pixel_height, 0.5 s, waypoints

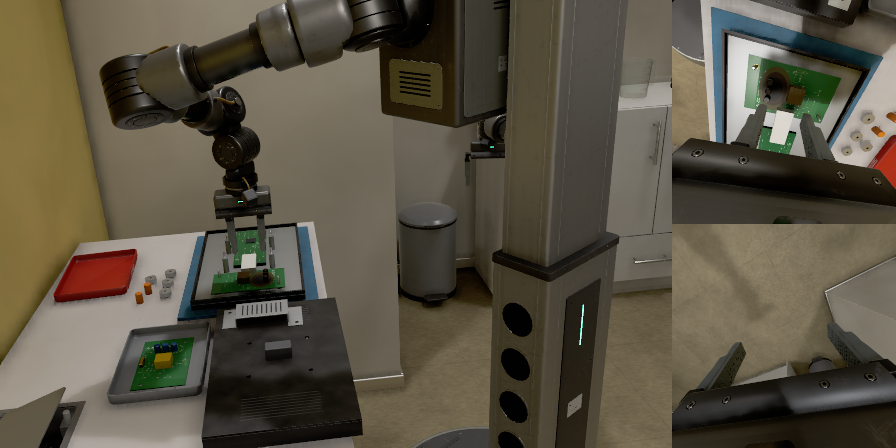R 400 620 1808, 0 100 0, -99 0 14, 110. L -214 542 1259, 0 100 0, -99 0 -10, 46. Base. Camera 645, -2 37 93, 100 6 0

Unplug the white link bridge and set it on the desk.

R489180024 L245235103500500500500 B500500500
